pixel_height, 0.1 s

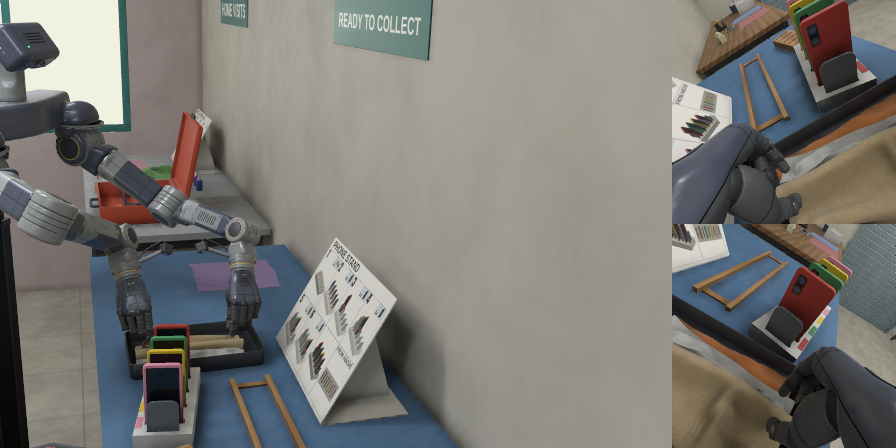R -408 753 1601, 17 98 6, 33 0 -95, 14, tips 15 26 124, 15 67 125, 6 43 75, -10 40 67, -21 39 60. L -224 752 1656, -17 98 -5, -32 0 95, 14, tips 15 -26 124, 16 -67 125, 6 -43 75, -10 -40 66, -21 -39 59. Base. Camera 820, 1 28 96, 100 -4 0

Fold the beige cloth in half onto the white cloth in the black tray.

R148339057t500500500i500500500m500500500r500500499l500499500 L230332057500500500501t500500499i500500500m500500500r500500500l500500500 B500500500
